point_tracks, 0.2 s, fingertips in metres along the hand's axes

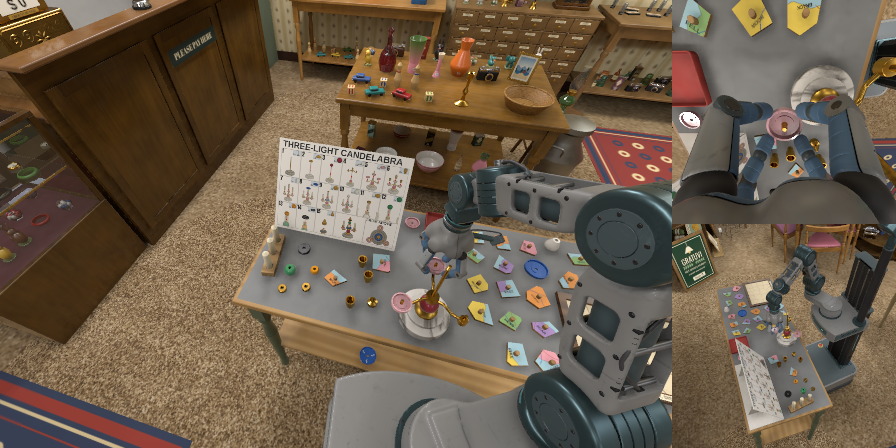R 264 102 758, 0 64 76, -87 37 -32, 48, tips 0 -33 157, 34 0 157, 0 34 157, -33 0 157. Base. Head 8 50. Camera 788, 0 -64 -77
0: (449.8, 233.8, 0.666)
1: (445.6, 256.7, 0.768)
2: (425.8, 267.6, 0.747)
3 thumb: (0.000, -0.033, 0.157)
4 index: (0.034, 0.000, 0.157)
5 middle: (0.000, 0.034, 0.157)
6 ring: (-0.033, 0.000, 0.157)
base: (0.000, 0.000, 0.000)
head: (0.141, 0.873)

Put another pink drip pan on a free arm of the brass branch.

0: (455.3, 225.7, 0.651)
1: (453.9, 248.1, 0.758)
2: (426.3, 263.1, 0.728)
3 thumb: (0.000, -0.047, 0.157)
4 index: (0.048, 0.000, 0.157)
5 middle: (0.000, 0.047, 0.157)
6 ring: (-0.047, 0.000, 0.157)
head: (0.139, 0.873)
